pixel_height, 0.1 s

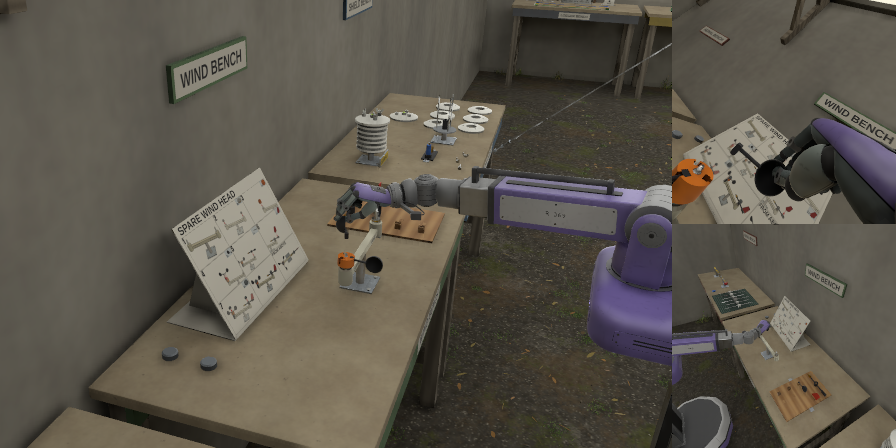R 28 718 1499, -71 69 -9, -68 -72 -14, 0, tips 16 43 121, 23 59 122, 4 50 122, -8 29 64, -17 31 56. Base. Camera 938, 1 44 90, 100 -2 0

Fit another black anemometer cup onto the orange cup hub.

R336224206500499500500t498515493i499493498m501491495r500500499l500500500 B500500500
